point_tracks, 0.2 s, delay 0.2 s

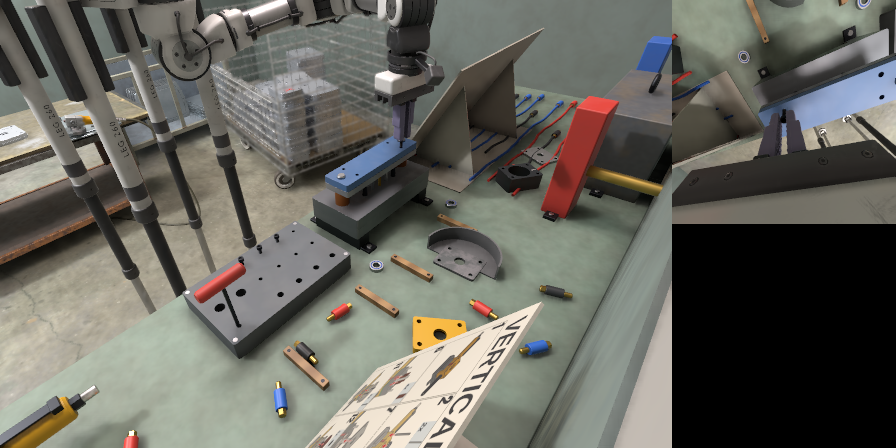R 132 -184 751, 5 78 63, -80 41 -45, 8. Base. Camera 1343, -5 -78 -62
0: (405.1, 69.0, 0.676)
1: (406.3, 129.0, 0.757)
2: (396.0, 133.3, 0.745)
base: (0.000, 0.000, 0.000)

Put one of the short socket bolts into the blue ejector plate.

0: (404.8, 76.2, 0.684)
1: (404.5, 135.4, 0.763)
2: (397.4, 138.5, 0.754)
